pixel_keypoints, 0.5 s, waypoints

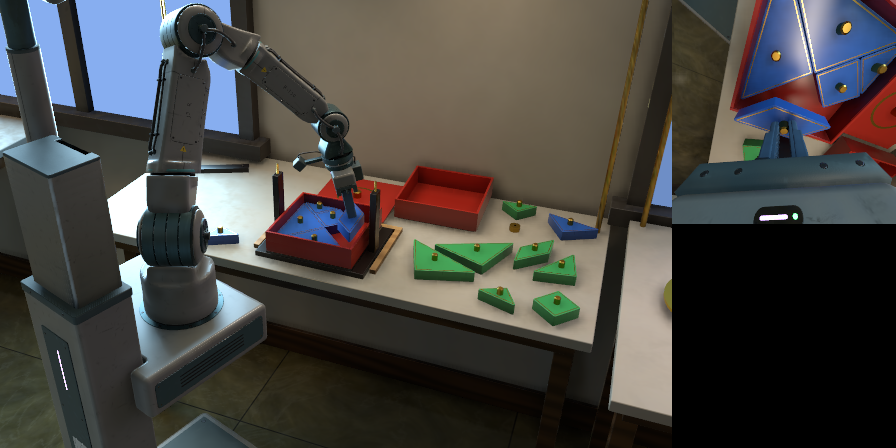R 34 -32 1685, 21 83 52, -14 -50 86, 13. Base. Camera 939, 0 -87 -50

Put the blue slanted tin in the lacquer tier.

R504430509515499512513493506 B500500500
